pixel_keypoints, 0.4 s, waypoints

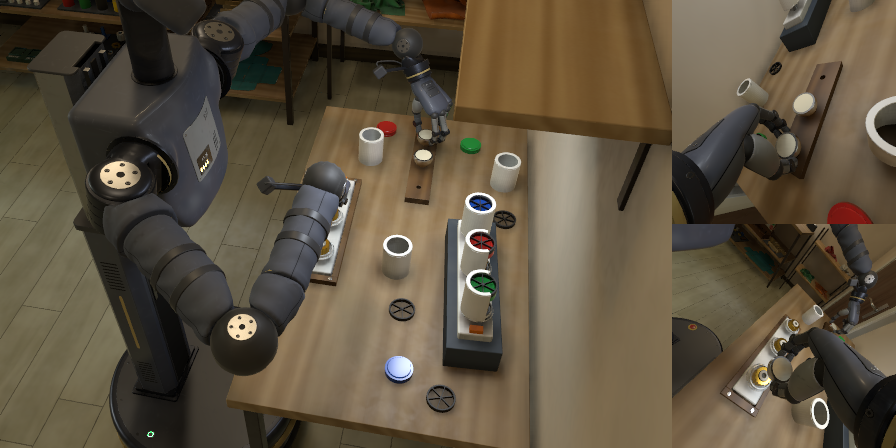R -30 -9 1341, 0 69 72, 4 -72 69, 39, tips 15 20 124, 24 73 125, 7 74 125, -10 42 56, -22 42 51. L 222 -219 1659, 1 71 70, -62 -55 56, 38, tips 14 -20 124, 23 -73 125, 6 -73 125, -10 -43 56, -22 -42 51. Base. Camera 1075, 0 -70 -71

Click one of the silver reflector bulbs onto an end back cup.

R482438512482516515483492507t501514498i499493499m500494498r500500500l500500500 L593303500583359498595372502t500485497i500508498m500507498r500500500l501501501 B500500500
